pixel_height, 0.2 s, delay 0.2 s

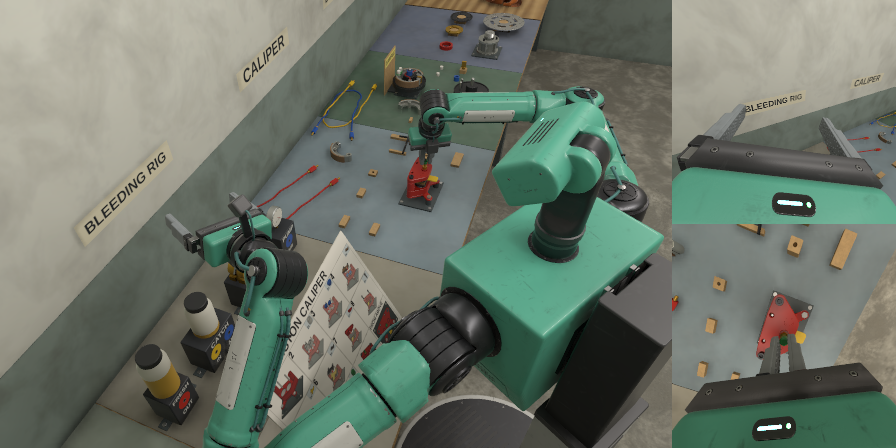R 208 958 1203, -2 98 21, 99 -1 12, 12. L -258 600 640, -66 7 75, 74 22 64, 110. Base. Camera 1099, -4 71 70, 100 6 0

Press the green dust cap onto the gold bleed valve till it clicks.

R425159136494500499489 L204210499500500500500 B500500500
